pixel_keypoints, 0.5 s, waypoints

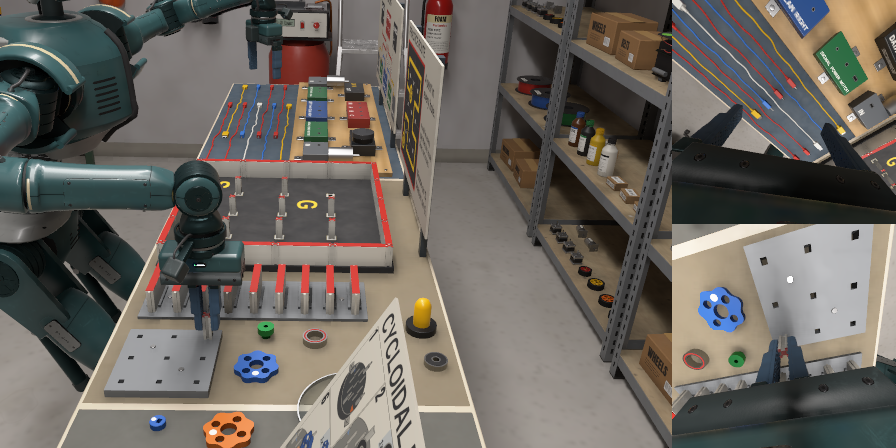R -187 140 955, -2 89 45, -100 -2 -2, 12. L -187 -406 1724, -3 89 45, 59 38 -71, 110. Base. Camera 1448, 3 -89 -45

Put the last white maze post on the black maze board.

R365490482377603483364602483 L427198500
